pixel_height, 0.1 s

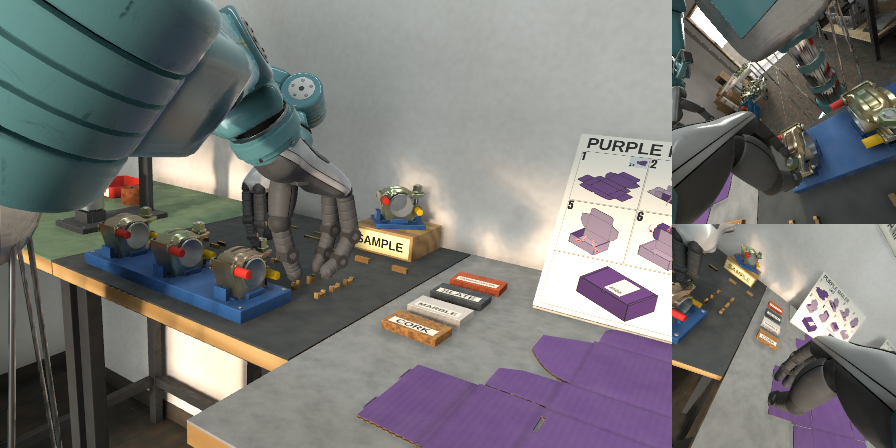R -18 188 548, 0 100 1, 82 -1 58, 16, tips 15 31 124, 21 62 125, 4 63 125. L -98 237 813, -1 100 1, 34 -1 94, 14, tips 15 -26 124, 15 -67 126, 7 -44 70. Base. Camera 335, 1 25 97, 100 -6 0

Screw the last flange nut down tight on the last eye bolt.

R307263147500500500501t500500500i500500500m500500500 L260234099499444500500t500500500i500500500m499500501
